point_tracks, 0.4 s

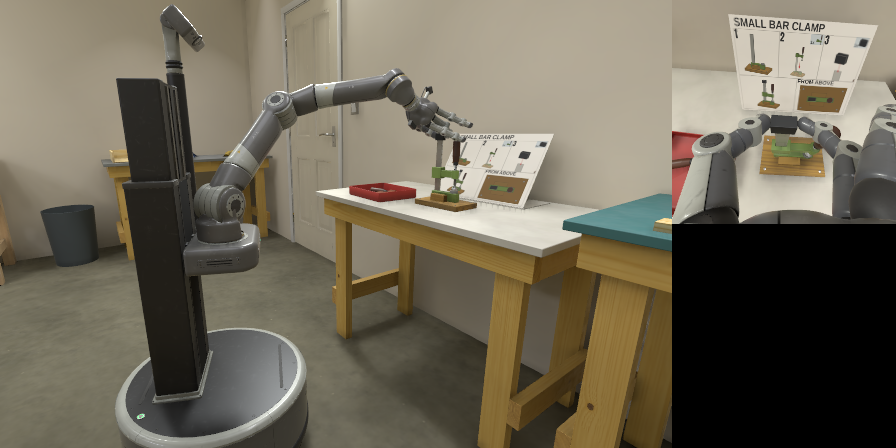R 387 -337 1355, 69 43 58, 56 20 -81, 36, tips 0 -30 176, 30 121 160, 0 29 177, -30 124 157. Base. Camera 1043, -1 -97 -25
0: (420.8, 113.4, 1.285)
1: (432.6, 133.0, 1.377)
2: (444.4, 132.9, 1.333)
3: (0.000, -0.030, 0.176)
4: (0.030, 0.121, 0.160)
5: (0.000, 0.029, 0.177)
6: (-0.030, 0.124, 0.157)
base: (0.000, 0.000, 0.000)

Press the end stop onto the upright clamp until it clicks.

0: (420.9, 113.4, 1.285)
1: (434.8, 133.0, 1.369)
2: (442.1, 132.9, 1.341)
3: (0.000, 0.000, 0.164)
4: (0.030, 0.125, 0.157)
5: (0.000, 0.012, 0.172)
6: (-0.030, 0.126, 0.156)
